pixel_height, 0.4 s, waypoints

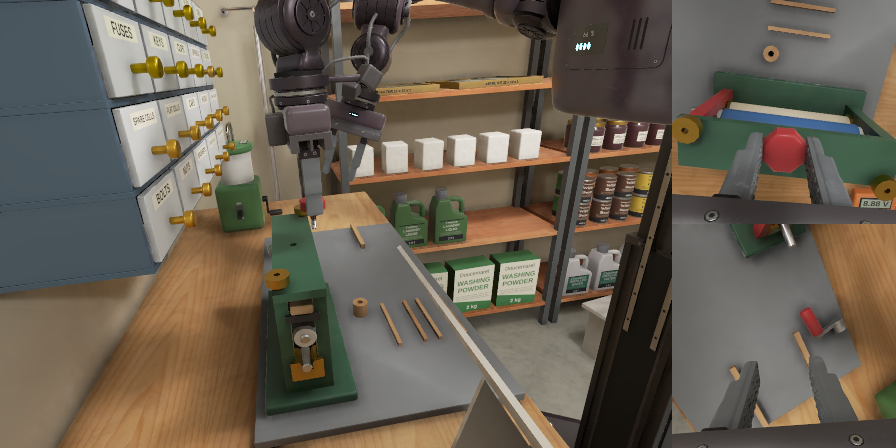R -5 175 695, -33 94 -8, -93 -31 19, 39. L -41 153 459, 1 100 -1, 20 -1 -98, 32. Base. Camera 371, -2 38 93, 100 7 0

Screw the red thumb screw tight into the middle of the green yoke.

R338170195 L287207216500486501468 B500500500
